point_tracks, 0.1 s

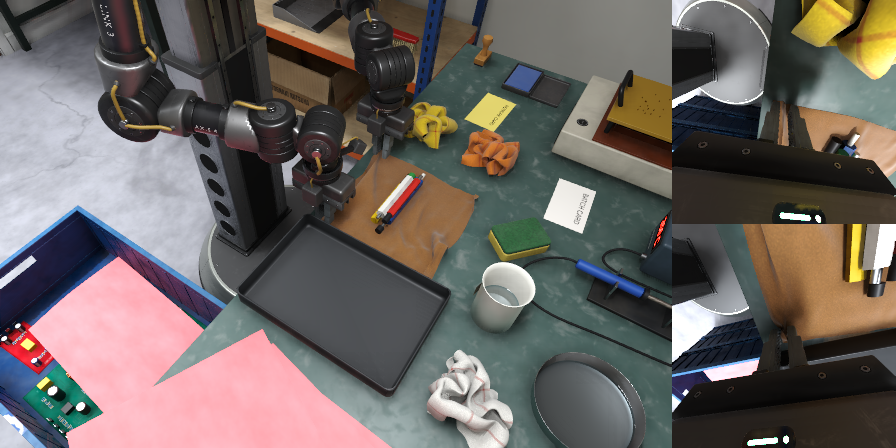R -22 -17 932, 0 62 79, 82 45 -35, 11. L 101 -163 1046, 0 61 79, 82 45 -35, 13. Base. Camera 741, 0 -61 -79
0: (322.2, 171.9, 0.838)
1: (317.3, 211.1, 0.938)
2: (330.3, 218.1, 0.927)
10: (385.2, 105.4, 0.951)
11: (387.0, 152.2, 1.040)
12: (374.2, 146.3, 1.051)
base: (0.000, 0.000, 0.000)

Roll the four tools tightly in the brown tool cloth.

0: (324.2, 173.2, 0.837)
1: (319.2, 212.5, 0.937)
2: (331.0, 219.0, 0.927)
10: (386.7, 106.9, 0.951)
11: (387.8, 153.2, 1.041)
12: (376.5, 148.0, 1.051)
